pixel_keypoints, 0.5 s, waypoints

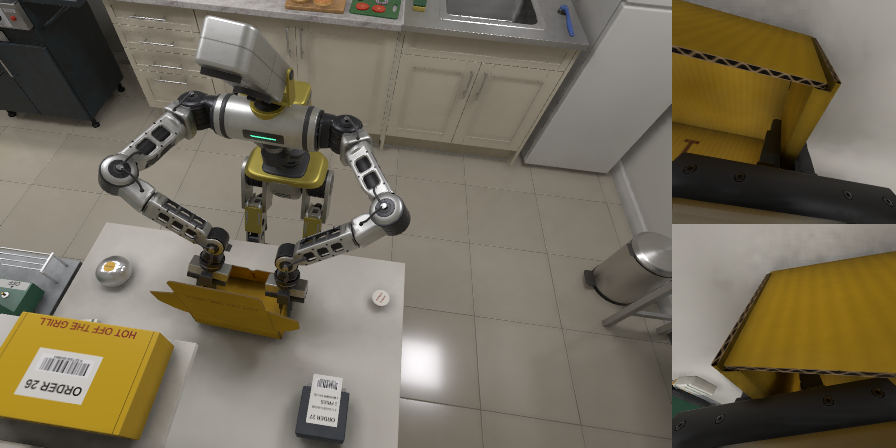R -396 210 1160, -33 78 53, 94 30 14, 28. L -146 256 1126, -10 80 59, 98 18 -7, 9. Base. Camera 1118, 4 -56 -83

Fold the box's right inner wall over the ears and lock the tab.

R376559504362600502375605501 L450586500453630500447628500 B500500500
